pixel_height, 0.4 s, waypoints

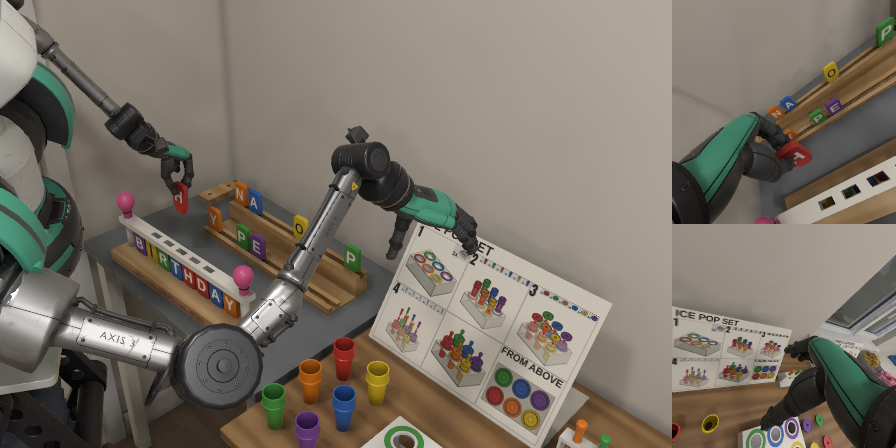R 159 591 862, 9 99 14, 97 -12 21, 96, tips 15 -12 123, 21 106 124, 4 106 125, -13 107 122, -28 104 102. L -347 779 1350, -1 100 0, -68 -1 -74, 7, tips 15 -36 124, 23 -58 126, 6 -57 126, -10 -42 56, -22 -42 51. Base. Camera 993, 1 54 84, 100 -2 0

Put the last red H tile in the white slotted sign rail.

R427245402 L151200204500499501493t502484494i499509497m500509496r500500500l501500500 B500500500
